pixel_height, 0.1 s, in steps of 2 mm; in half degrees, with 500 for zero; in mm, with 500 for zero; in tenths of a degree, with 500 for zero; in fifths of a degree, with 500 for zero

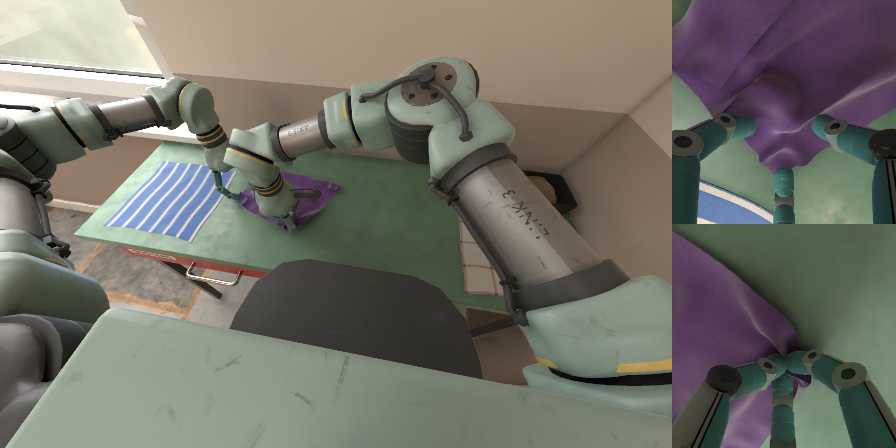R -124 487 340, 8 99 12, -55 14 -82, 0, tips 0 -6 147, 9 5 146, -6 2 147. L -250 475 436, 21 97 -12, 85 -24 -46, 54, tips 0 35 147, 30 -18 147, -30 -17 147. Base. Head 10 56. Camera 1243, 0 83 56, 100 0 0

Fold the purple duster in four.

R288219377500500500543t500530478i465480467m536480463 L248191378500500500501t500501500i501500500m500500500 B500500500
